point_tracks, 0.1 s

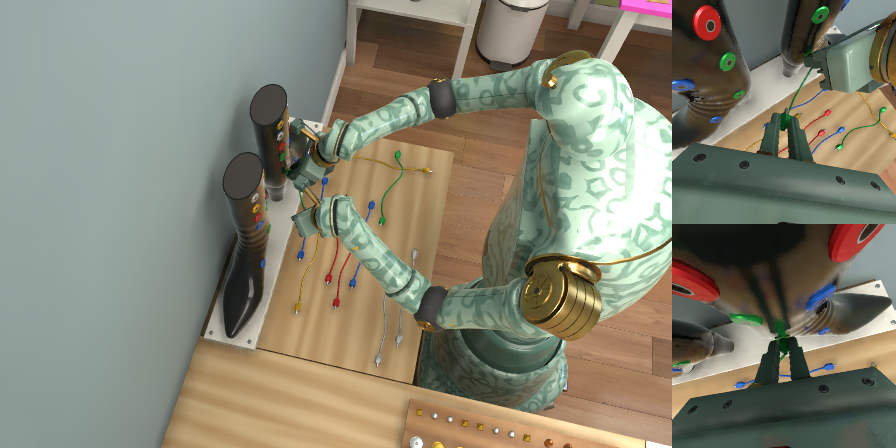R -99 -123 1565, -55 26 80, 28 -84 46, 14. L -59 -21 1457, -31 -4 95, 86 -44 26, 12. Base. Camera 1459, 2 -48 -88
0: (320.3, 153.5, 1.470)
1: (291.0, 176.6, 1.558)
2: (295.5, 165.0, 1.573)
10: (323.9, 215.0, 1.343)
11: (314.3, 210.2, 1.462)
12: (301.5, 216.7, 1.453)
base: (0.000, 0.000, 0.000)

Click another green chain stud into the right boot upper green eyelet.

0: (317.2, 151.6, 1.471)
1: (289.1, 172.5, 1.562)
2: (291.7, 165.7, 1.572)
10: (324.1, 215.1, 1.343)
11: (312.0, 211.5, 1.460)
12: (304.1, 215.5, 1.454)
base: (-0.001, 0.000, 0.000)
